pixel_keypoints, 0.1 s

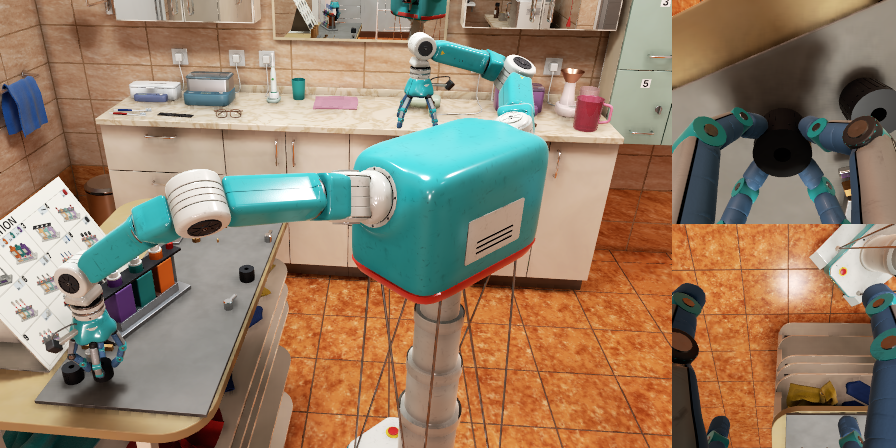R 241 -310 1766, 0 89 46, -77 29 -57, 126, tips 0 -73 123, 72 0 123, 0 72 123, -72 0 123. L -472 281 1193, -1 89 46, -95 13 -27, 33, tips 0 23 123, 24 0 123, 0 -24 123, -22 0 123. Base. Camera 868, 0 -88 -47

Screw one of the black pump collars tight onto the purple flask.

R582283500i500500500r500500500 L252598493253677493274669493t500485494i479500490m500522490r522500489 B500500500
